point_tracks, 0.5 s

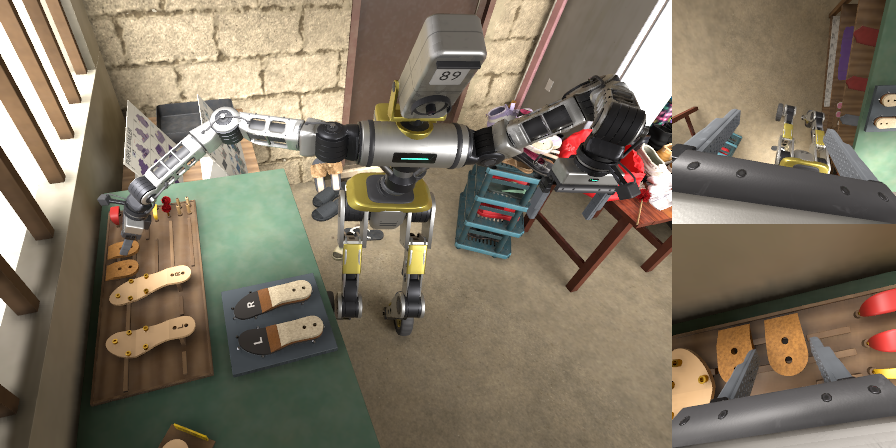R -627 52 1210, -52 69 51, -30 -71 64, 67. L 459 -24 833, -7 69 72, -100 -2 -7, 110. Base. Camera 1787, 6 -69 -72
0: (134.6, 212.4, 1.149)
1: (123.4, 251.6, 1.182)
2: (124.4, 230.1, 1.238)
10: (590.2, 164.8, 0.747)
11: (529.2, 210.6, 0.829)
12: (590.0, 211.8, 0.838)
base: (0.000, 0.000, 0.000)

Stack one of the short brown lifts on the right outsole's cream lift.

0: (134.7, 213.4, 1.153)
1: (123.4, 252.4, 1.187)
2: (124.4, 230.9, 1.242)
10: (590.3, 165.0, 0.747)
11: (529.3, 210.7, 0.829)
12: (590.1, 211.9, 0.838)
